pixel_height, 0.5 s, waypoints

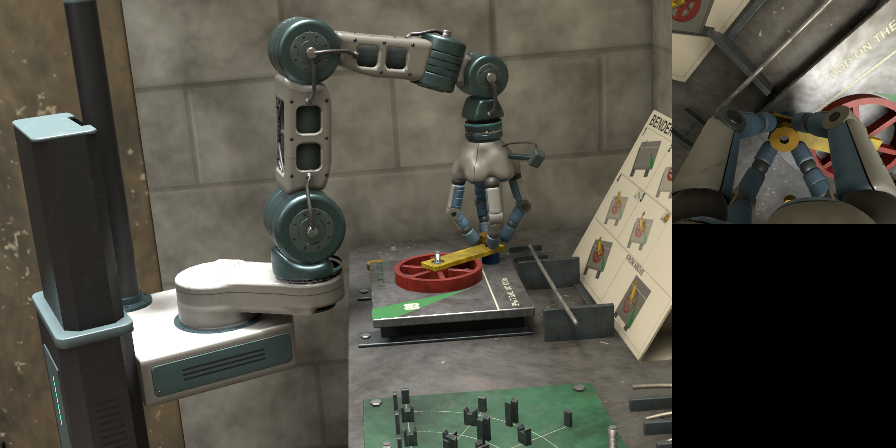R 213 473 1552, 1 100 0, -100 1 -4, 31, tips 0 -25 158, 26 0 158, 0 25 158, -25 0 158. Base. Camera 572, -2 27 96, 100 9 0

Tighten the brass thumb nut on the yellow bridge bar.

R488233099500530500481t500530482i458500471m500459471r540500472 B500500500
